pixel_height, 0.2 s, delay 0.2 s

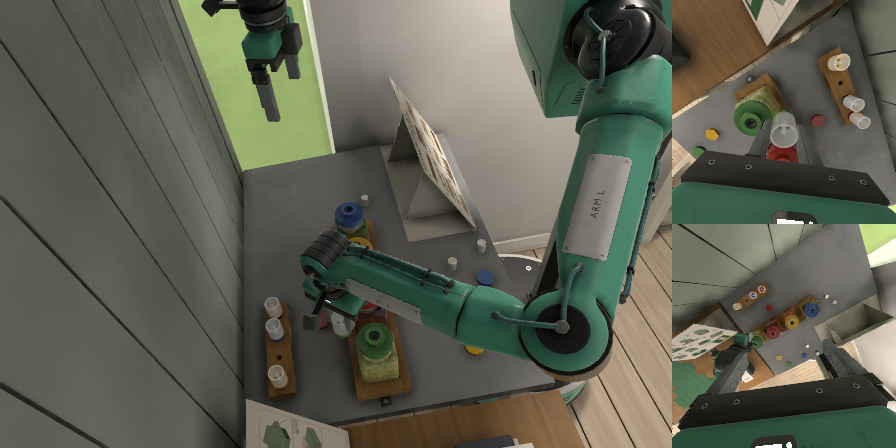R -147 450 691, 0 100 0, 23 0 97, 110. L -99 839 474, -2 100 0, -85 -1 53, 35. Base. Camera 1062, -10 75 65, 99 13 0

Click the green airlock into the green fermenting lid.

R283091613500500500500 L370314248500500499465 B500500500
